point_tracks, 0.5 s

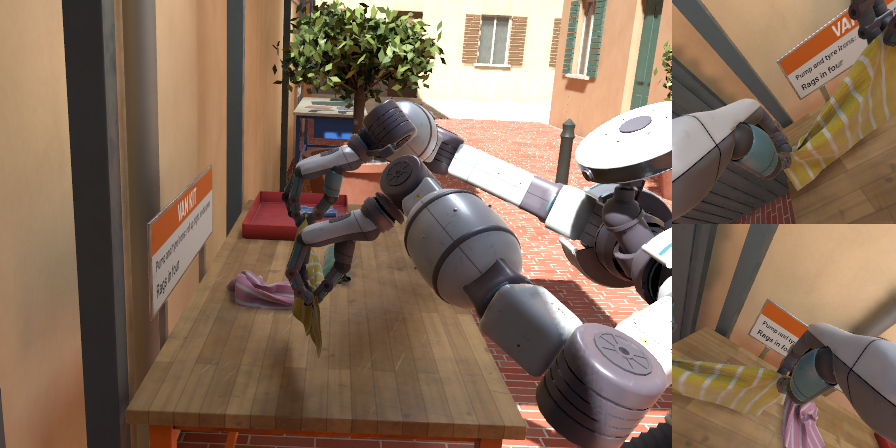R -60 -11 1386, -25 94 25, -97 -24 -6, 0, tips 22 51 151, 29 70 154, 6 70 153. L -37 119 1183, -22 95 24, 98 21 5, 0, tips 22 -52 151, 30 -70 154, 6 -68 153. Base. Camera 1459, 4 -97 -26
0: (319.7, 161.7, 1.356)
1: (310.3, 219.0, 1.386)
2: (300.8, 216.7, 1.385)
3: (0.022, 0.051, 0.151)
4: (0.029, 0.070, 0.154)
5: (0.006, 0.070, 0.153)
10: (328.8, 226.3, 1.153)
11: (319.7, 292.3, 1.183)
12: (308.5, 289.9, 1.182)
13: (0.022, -0.052, 0.151)
14: (0.030, -0.070, 0.154)
15: (0.006, -0.068, 0.153)
base: (0.000, 0.000, 0.000)

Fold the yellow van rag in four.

0: (319.6, 161.6, 1.356)
1: (310.3, 219.0, 1.386)
2: (300.8, 216.6, 1.385)
3: (0.023, 0.063, 0.147)
4: (0.030, 0.060, 0.150)
5: (0.006, 0.068, 0.152)
10: (328.7, 226.3, 1.153)
11: (319.7, 292.3, 1.183)
12: (308.5, 290.0, 1.182)
13: (0.023, -0.063, 0.147)
14: (0.030, -0.061, 0.151)
15: (0.007, -0.067, 0.152)
